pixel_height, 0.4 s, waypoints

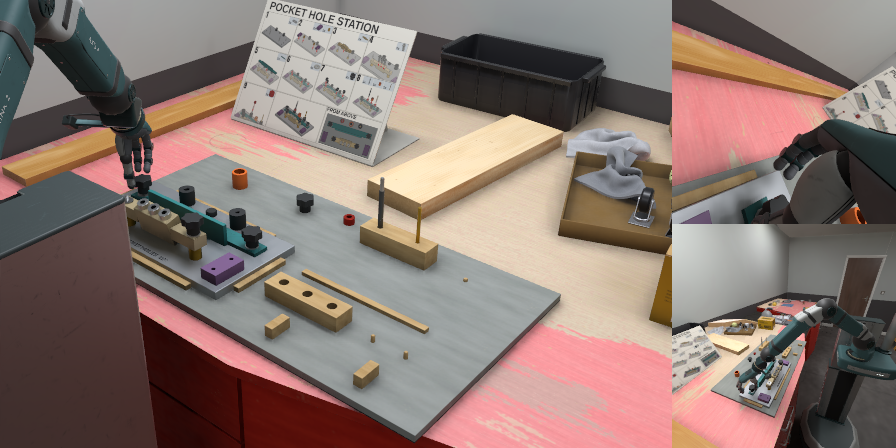R -372 704 1406, 0 100 0, 11 0 99, 50, tips 15 10 125, 24 75 125, 6 75 126. Base. Camera 779, 1 50 87, 100 -1 0

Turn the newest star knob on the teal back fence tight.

R144166074500501500490t503510501i500500500m500500500 B500500500
